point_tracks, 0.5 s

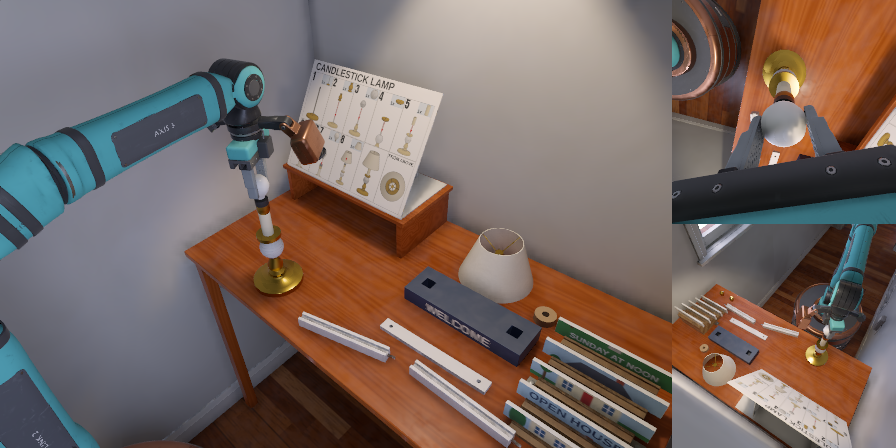R -166 -82 1002, 8 79 61, 25 -61 76, 46. Base. Camera 816, -8 -79 -61
0: (246.2, 133.8, 0.929)
1: (251.5, 193.4, 0.977)
2: (263.0, 176.5, 1.027)
base: (0.000, 0.000, 0.000)

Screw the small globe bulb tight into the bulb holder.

0: (245.6, 133.8, 0.930)
1: (244.1, 186.6, 1.001)
2: (270.3, 182.3, 1.005)
